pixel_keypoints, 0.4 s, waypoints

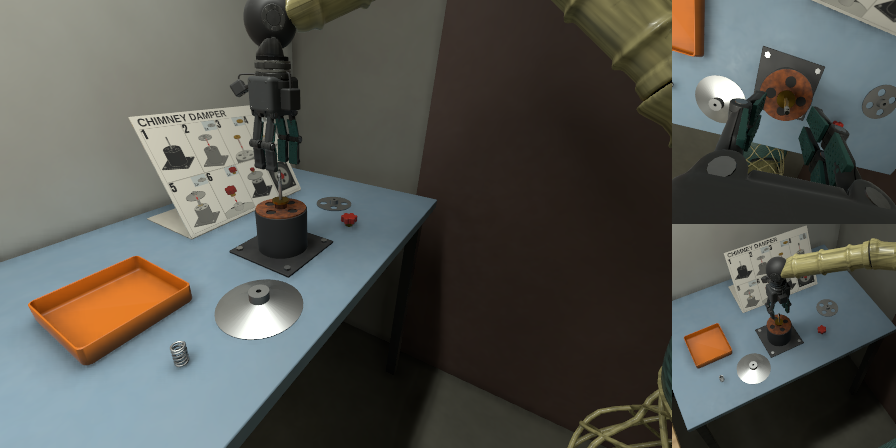R -117 -132 617, -3 89 45, 52 -37 77, 56. Camera 375, 3 -89 -45

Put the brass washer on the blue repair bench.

R441369567432463566455447560
